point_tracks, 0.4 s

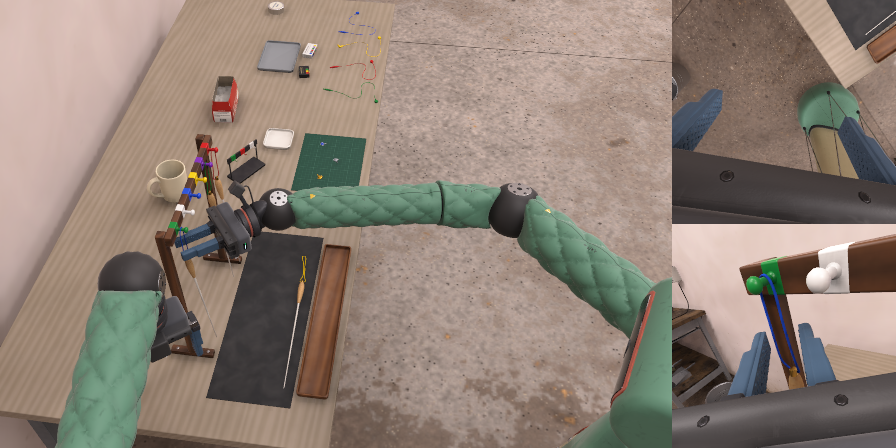R -299 47 1364, -87 37 -33, -50 -64 58, 28. L -276 220 1093, 0 67 74, 87 -37 33, 110. Camera 1398, 0 -67 -74
0: (238.6, 224.3, 1.404)
1: (187.6, 255.2, 1.350)
2: (178.5, 239.0, 1.378)
10: (144.8, 319.4, 1.004)
11: (198.9, 345.0, 1.115)
12: (120.6, 380.8, 1.072)

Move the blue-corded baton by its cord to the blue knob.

0: (238.0, 224.6, 1.403)
1: (184.3, 250.7, 1.357)
2: (180.5, 243.9, 1.369)
10: (145.0, 319.4, 1.004)
11: (199.1, 344.9, 1.115)
12: (120.7, 380.7, 1.072)
